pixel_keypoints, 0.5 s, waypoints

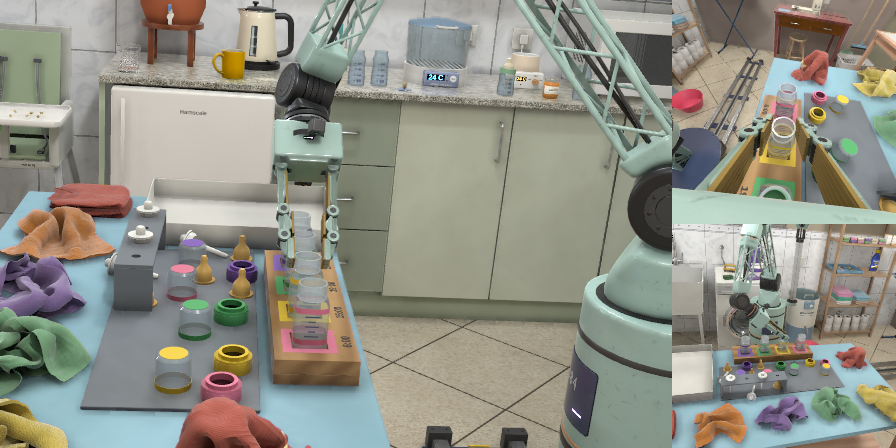R -46 44 1579, 3 85 -53, -99 -4 -13, 44. Base. Camera 683, 8 -95 -31

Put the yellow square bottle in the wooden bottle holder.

R470457501489550501453547501 B500500500
